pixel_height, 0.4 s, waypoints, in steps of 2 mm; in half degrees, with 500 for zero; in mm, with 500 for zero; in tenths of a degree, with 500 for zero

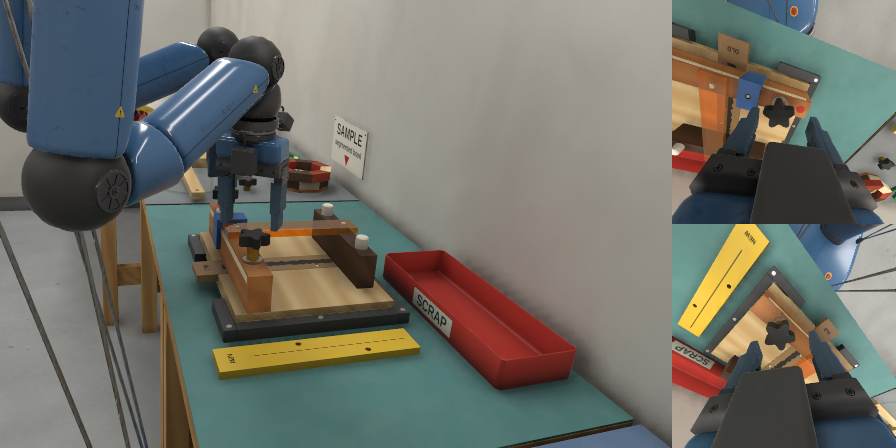R -98 294 831, 2 100 4, -97 1 22, 68. L -182 294 1044, 5 100 2, -48 1 88, 68. Base. Camera 1326, 3 33 94, 100 -10 0

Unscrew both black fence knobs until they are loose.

R253242496496503502500 L224196496498502506500 B500500500
